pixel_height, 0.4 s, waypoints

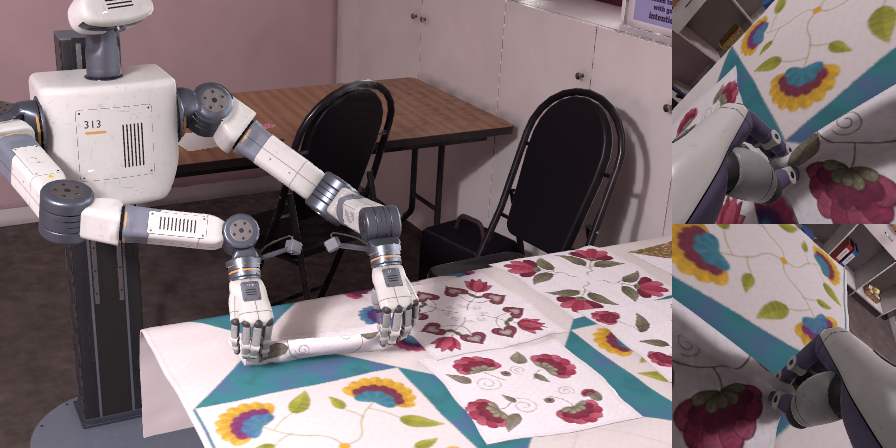R -123 919 1644, 0 100 0, 29 0 -96, 0, tips 16 38 124, 22 50 126, 3 45 124, -13 47 122, -28 49 109. L 114 919 1707, 0 100 0, -28 0 96, 0, tips 17 -39 123, 21 -52 126, 7 -48 125, -13 -47 122, -28 -49 109. Camera 958, 1 37 93, 100 -2 0

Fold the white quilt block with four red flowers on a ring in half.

R260353037499500499500t503531485i497479490m502494496l500501500 L386339036499500499501t503469485i497522489m498510495r500500500l500500500
